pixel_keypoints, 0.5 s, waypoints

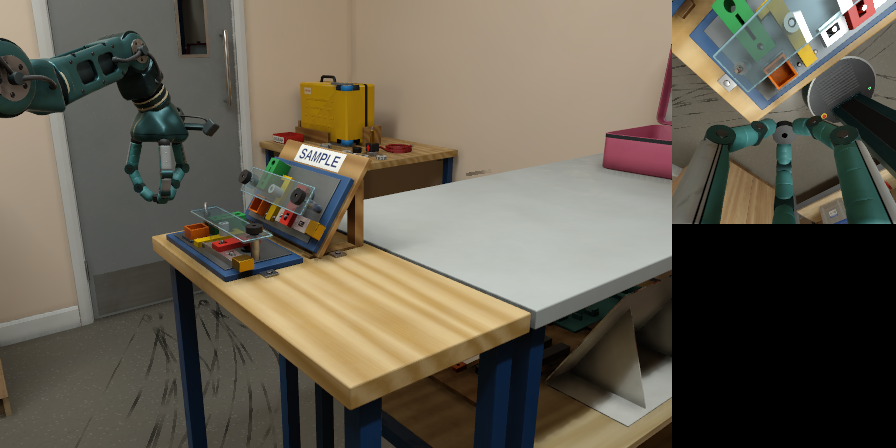R -311 -54 1031, -4 98 21, -53 15 -83, 22, tips 0 -19 152, 17 10 152, -16 9 152. Base. Camera 1192, -1 -96 -29

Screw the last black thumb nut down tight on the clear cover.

R323351500331452494319454506t500509496i488493494m512495495 B536500500
